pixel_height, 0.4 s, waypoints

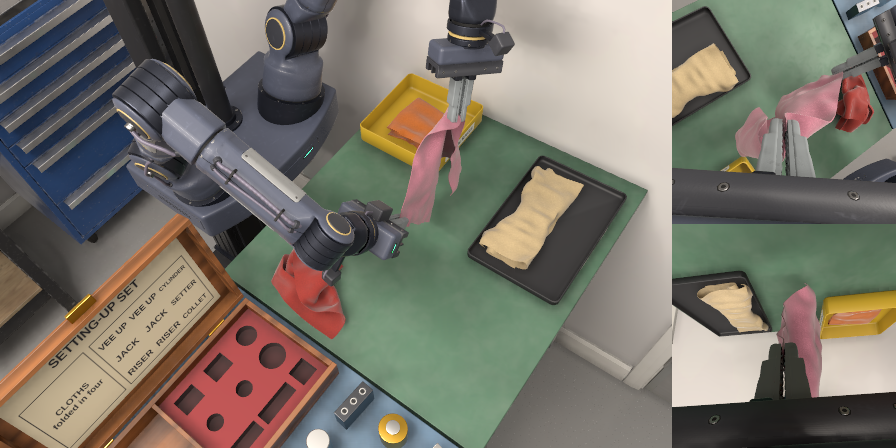R 18 886 587, 50 67 55, -75 2 67, 2. L 123 751 706, -12 92 -37, -94 -22 -25, 3. Camera 1091, -9 83 55, 99 10 0

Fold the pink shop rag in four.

R395220233481497516498 L463116324517474499497
